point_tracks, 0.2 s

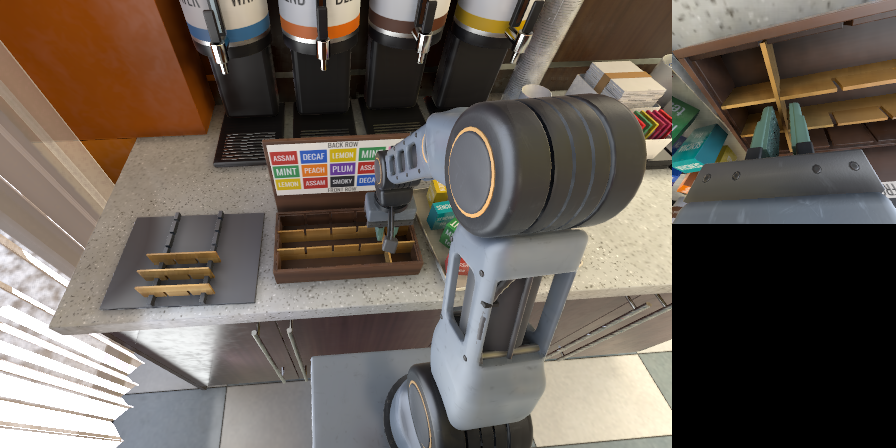R 110 15 720, 0 60 80, -100 6 -4, 16. Base. Head -4 53. Camera 646, 0 -60 -80
0: (391.3, 193.7, 0.624)
1: (392.1, 229.1, 0.720)
2: (376.0, 230.1, 0.719)
base: (0.000, 0.000, 0.000)
head: (-0.071, 0.925)

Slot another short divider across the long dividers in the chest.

0: (378.6, 184.8, 0.599)
1: (381.8, 222.2, 0.697)
2: (363.8, 224.1, 0.694)
